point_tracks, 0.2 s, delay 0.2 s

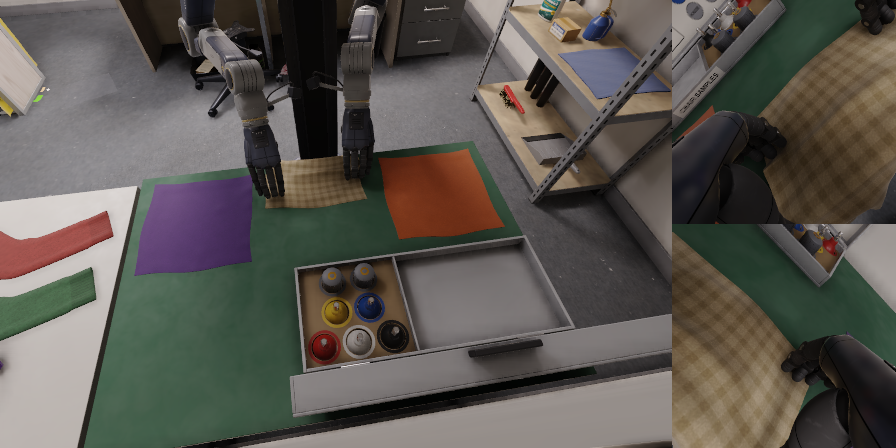R -152 -116 815, 0 55 84, 27 80 -53, 86, tips 16 -7 123, 21 95 125, 4 93 125, -13 97 122, -28 97 106. L 36 -164 841, 2 52 86, 1 -86 52, 81, tips 15 3 124, 21 -96 125, 4 -91 125, -12 -96 121, -28 -97 106. Base. Camera 638, -1 -54 -84
0: (266.1, 140.7, 0.714)
1: (271.1, 162.1, 0.842)
2: (278.4, 192.8, 0.787)
3: (0.016, -0.007, 0.123)
4: (0.021, 0.095, 0.125)
5: (0.004, 0.093, 0.125)
6: (-0.013, 0.097, 0.122)
7: (-0.028, 0.097, 0.106)
10: (349.8, 124.0, 0.738)
11: (348.7, 145.6, 0.867)
12: (349.2, 175.0, 0.815)
13: (0.015, 0.003, 0.124)
14: (0.021, -0.096, 0.125)
15: (0.004, -0.091, 0.125)
16: (-0.012, -0.096, 0.121)
17: (-0.028, -0.097, 0.106)
base: (0.000, 0.000, 0.000)

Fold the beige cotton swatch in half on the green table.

0: (265.8, 146.4, 0.709)
1: (271.0, 166.6, 0.837)
2: (278.1, 198.1, 0.782)
3: (0.015, -0.003, 0.124)
4: (0.021, 0.096, 0.125)
5: (0.004, 0.098, 0.126)
10: (350.9, 129.3, 0.734)
11: (349.5, 149.2, 0.863)
12: (350.0, 179.4, 0.814)
15: (0.004, -0.090, 0.126)
